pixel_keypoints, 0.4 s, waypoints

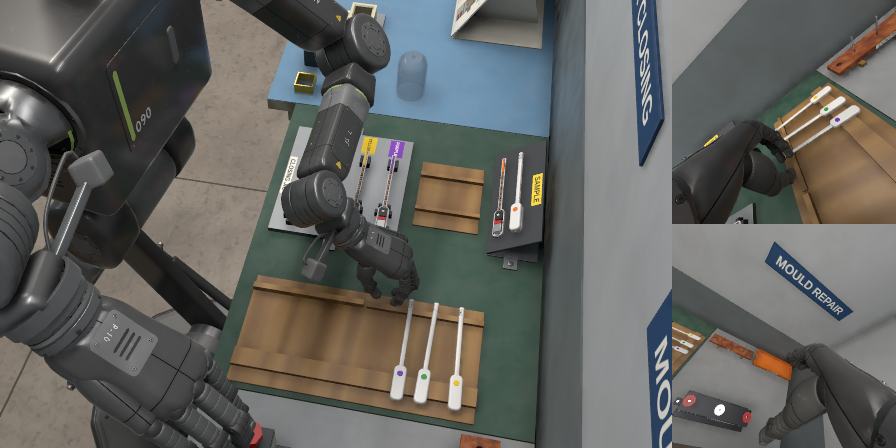R -131 150 650, 0 60 80, 93 28 -22, 96, tips 15 -12 123, 21 106 124, 4 106 125, -13 107 122, -28 104 102. L 78 109 1224, 5 61 79, -98 -12 15, 14, tips 15 -33 124, 24 -62 126, 7 -62 125, -10 -40 66, -22 -39 59. Base. Camera 1102, 0 -60 -80

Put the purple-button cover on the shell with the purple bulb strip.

R314661501282732501405801501 L570617476559677477577681478t500500500i500500500m500501500r500500500l500500500 B500500500
